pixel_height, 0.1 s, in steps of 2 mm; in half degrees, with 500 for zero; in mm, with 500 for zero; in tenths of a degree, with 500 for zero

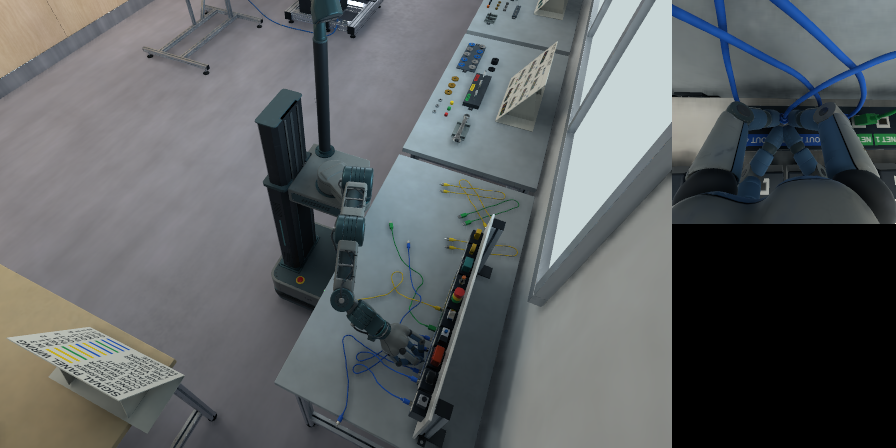R 258 1311 423, 73 61 -31, 67 -56 48, 6, tips 0 -18 155, 18 0 156, 0 7 151, -9 0 152. Base. Camera 1385, -1 81 59, 100 1 0

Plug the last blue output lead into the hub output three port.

R421357038500500500494t500528482i460500468m500471475r529500475
